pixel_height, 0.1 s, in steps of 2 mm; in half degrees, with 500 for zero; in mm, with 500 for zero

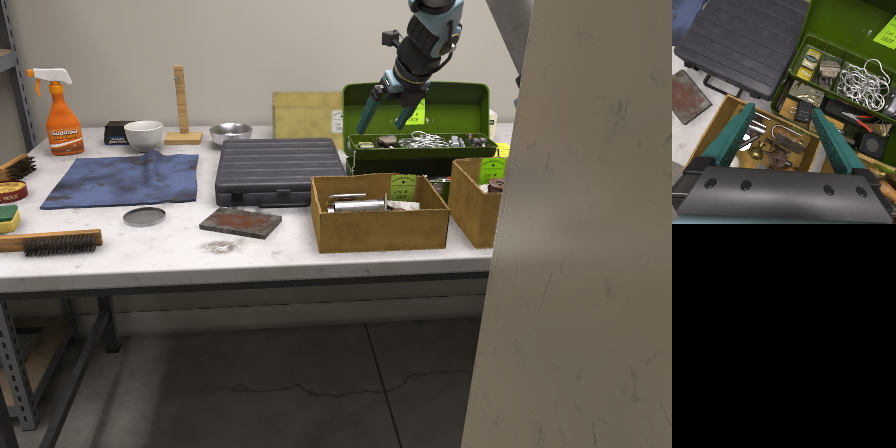R 98 297 1086, -27 81 53, 89 0 46, 80. Camera 1288, 1 43 90, 100 -2 0

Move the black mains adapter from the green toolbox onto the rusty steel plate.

R394130487500515500500
